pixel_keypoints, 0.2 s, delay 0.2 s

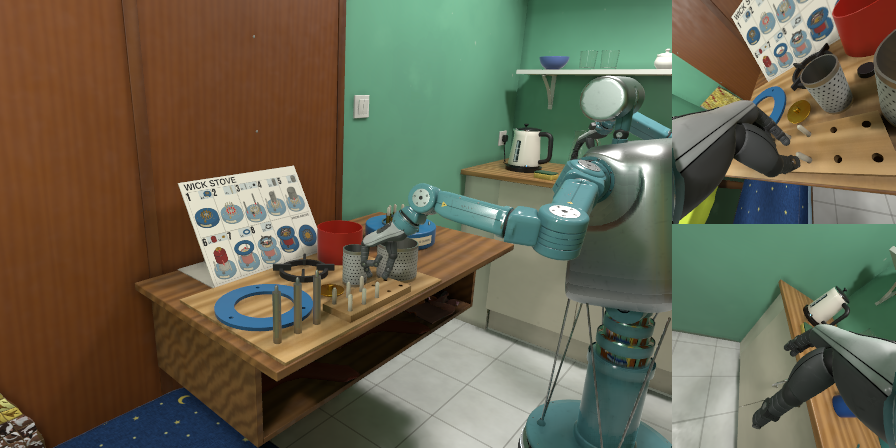R 983 -252 1904, -2 96 29, -18 -29 94, 96, tips 15 -12 123, 21 106 124, 4 106 125. L 101 119 1166, -2 96 29, 98 7 -18, 11, tips 15 -28 125, 15 -65 126, 7 -44 74. Base. Camera 538, 2 -96 -29

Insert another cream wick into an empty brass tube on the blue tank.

R750359500 L541516507544586507535585506t501494500i500504500m500500500 B500500500
